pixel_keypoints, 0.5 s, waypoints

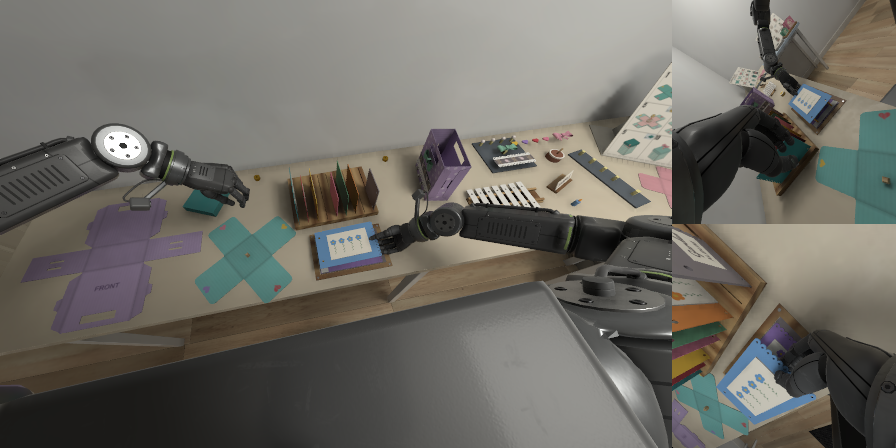R 101 41 627, -97 20 13, 19 30 94, 0, tips 14 39 101, 17 48 104, 4 47 102, -11 55 102, -23 57 92. L -227 -51 510, 11 38 92, -99 9 8, 12, tips 13 -27 105, 20 -52 106, 5 -52 106, -8 -34 55, -18 -33 50. Base. Head -12 60. Camera 1422, 0 -50 -87

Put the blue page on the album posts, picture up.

R577509506t500512494i500492497m499496498r500499500l500500500 L365418500394466499406464501t500500499i500500499m500500500r500500500l500500500 E500500
